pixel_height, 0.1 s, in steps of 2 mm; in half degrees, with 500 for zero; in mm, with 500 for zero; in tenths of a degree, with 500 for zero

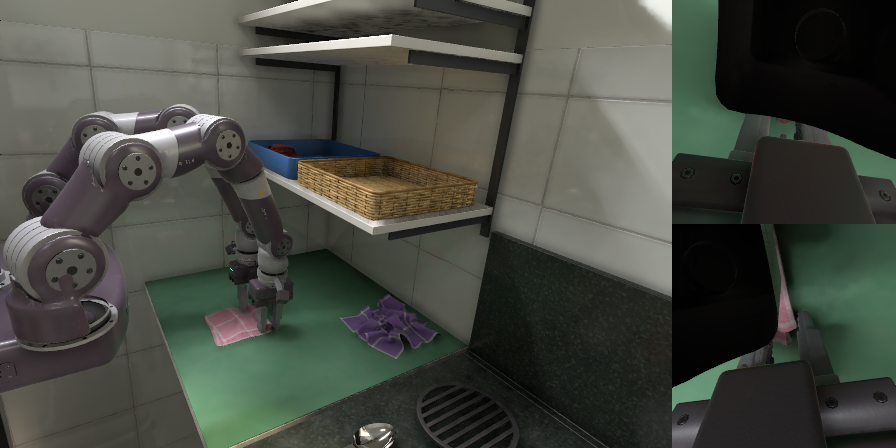R -131 561 847, -7 100 4, 83 3 56, 26. L -194 560 931, 0 100 -8, -83 -5 -56, 26. Base. Camera 1415, 2 33 95, 100 -6 0

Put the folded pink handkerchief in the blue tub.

R265324427498500503487 L246305427498501503487 B500500500
